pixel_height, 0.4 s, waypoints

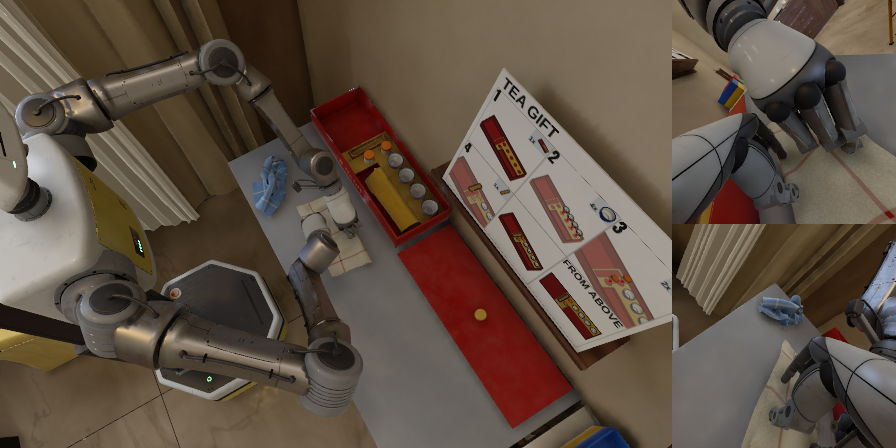R -118 1151 453, 18 98 12, -40 -4 92, 24, tips 14 23 134, 16 79 136, 7 48 80, -11 44 72. L -36 1152 486, 20 98 5, -38 3 92, 25, tips 14 -22 134, 16 -79 135, 7 -47 81, -11 -44 71. Base. Camera 1169, -6 92 39, 100 6 0

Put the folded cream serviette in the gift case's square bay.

R319236015500500500501t500500500i500499500m500500500r500500500 L347226014500500500499t501498500i500500500m500500499r500500500
